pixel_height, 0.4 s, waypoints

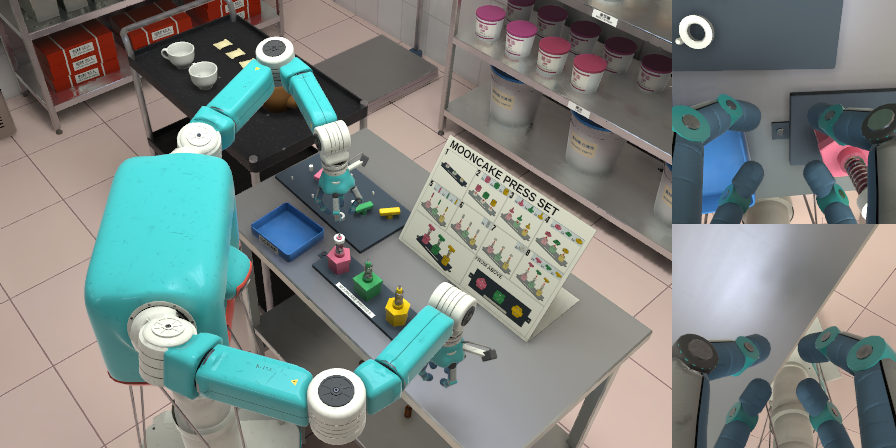R 199 1236 812, -1 100 0, -92 -1 -39, 27, tips 0 -20 123, 20 0 123, 0 20 123, -20 0 123. L 1 1221 1269, 8 99 -7, 99 -8 -10, 41, tips 0 27 123, 27 0 123, 0 -27 123, -27 0 123. Base. Camera 1339, 0 71 71, 100 1 0

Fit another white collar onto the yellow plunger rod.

R438372103500500500501t500500500i500500500m500500500r500500500 L339204058497535493500t500499500i500500500m500501500r500500500 B500500500
